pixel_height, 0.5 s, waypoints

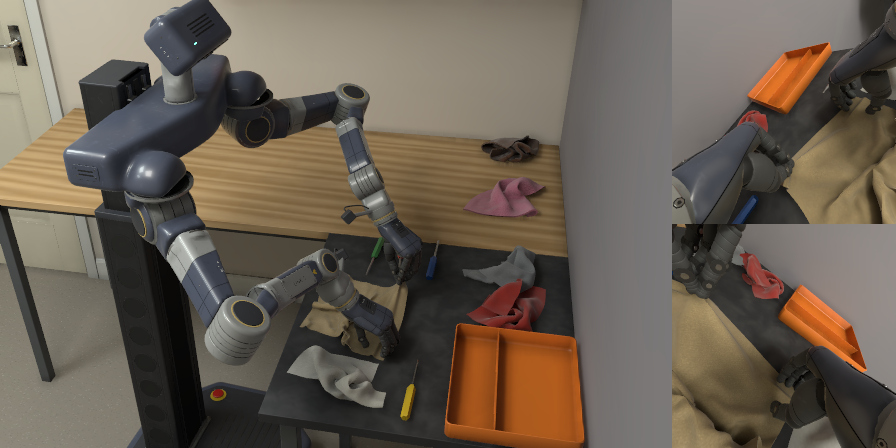R 71 1113 1263, 3 100 5, 98 -2 -20, 27, tips 14 25 125, 21 66 126, 4 67 125, -13 67 122, -28 69 109. L 133 1058 1425, -1 100 -6, -77 3 64, 0, tips 15 -45 123, 21 -50 126, 6 -48 125, -12 -47 122, -28 -49 109. Base. Camera 1129, -1 54 84, 100 1 0

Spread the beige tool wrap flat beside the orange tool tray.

R375343013500499500478t501511500i500485499m500490500r500490500l500490500 L399277071500500500501t505471484i498520491m499509495r500499500l500499500 B500500500
